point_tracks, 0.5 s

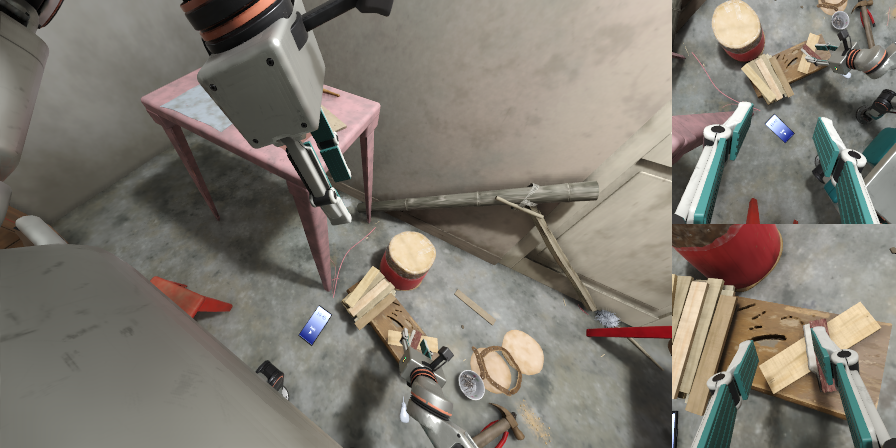R 258 381 737, 22 -5 97, 86 48 -17, 55. L 3 -44 294, 34 51 79, -3 85 -53, 62. Camera 1039, 0 -53 -85
0: (418.6, 362.7, 0.620)
1: (402.8, 332.3, 0.744)
2: (423.9, 345.2, 0.731)
10: (291.9, 105.0, 0.199)
11: (336.4, 215.3, 0.272)
12: (338.0, 166.8, 0.316)

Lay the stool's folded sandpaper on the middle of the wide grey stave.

0: (416.6, 365.1, 0.637)
1: (402.8, 340.1, 0.763)
2: (424.1, 353.3, 0.743)
10: (291.9, 104.8, 0.199)
11: (336.5, 215.0, 0.272)
12: (338.0, 166.6, 0.316)
